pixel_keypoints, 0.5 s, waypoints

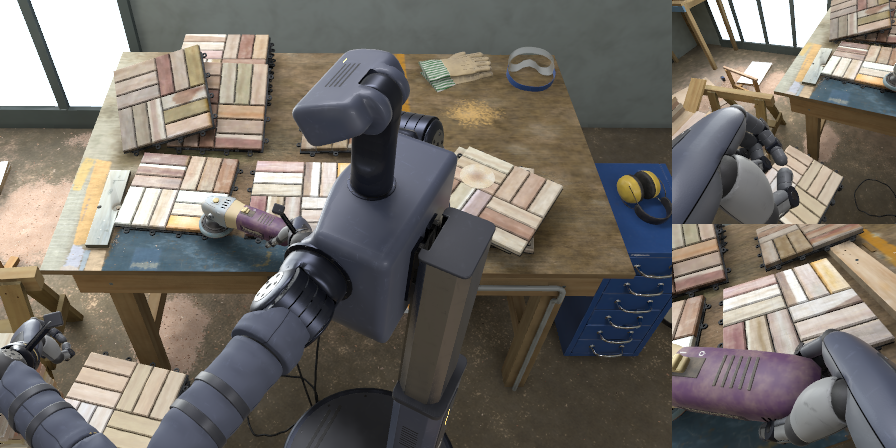R -150 31 1690, -65 25 71, 51 -55 66, 37, tips 13 13 127, 19 73 126, 3 58 126, -12 58 122, -27 60 109. L -495 224 1209, 35 35 87, 66 57 -49, 0, tips 18 -37 106, 19 -56 108, 6 -44 74, -10 -40 66, -21 -39 60. Base. Camera 1380, 1 -66 -75

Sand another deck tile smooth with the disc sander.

R471484481436507484444493478t506522499i502481496m501489495r500500500l499500500 L183660499235686499230675499t500500500i500500500m500500500r500500500l500500500 B500500500
